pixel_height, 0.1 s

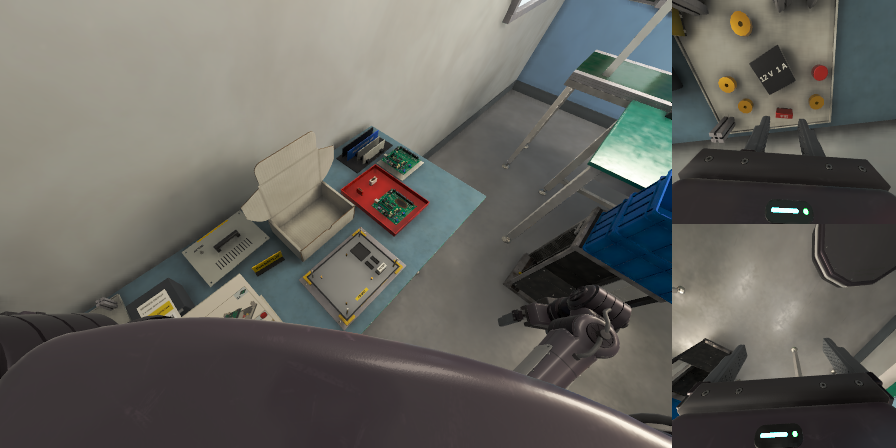R 508 692 112, 0 100 0, -99 0 17, 110. L -725 673 85, -5 99 9, -86 0 -51, 39. Base. Head 10 58. Camera 741, 0 85 53, 100 0 0

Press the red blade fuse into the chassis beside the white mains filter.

R525325049500500500500 L051335061500502500500 B500500500 E500500
